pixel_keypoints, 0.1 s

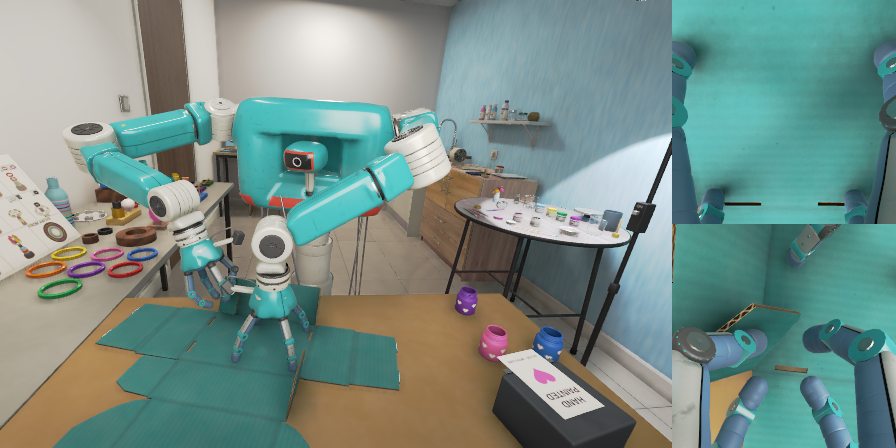R -244 150 641, 31 92 25, -66 40 -63, 35, tips 0 -23 122, 25 0 123, 0 25 123, -25 0 123. L -122 227 592, -7 94 32, -61 -29 74, 126, tips 0 74 123, 73 0 123, 0 -74 123, -74 0 122. Base. Camera 425, 6 -94 -32

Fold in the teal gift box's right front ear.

R370534522405597525381620517t500497501i501500500m500500500r500500500 L437604511423654506455717517t500497501i501500500m500503502r508500503 B500500500
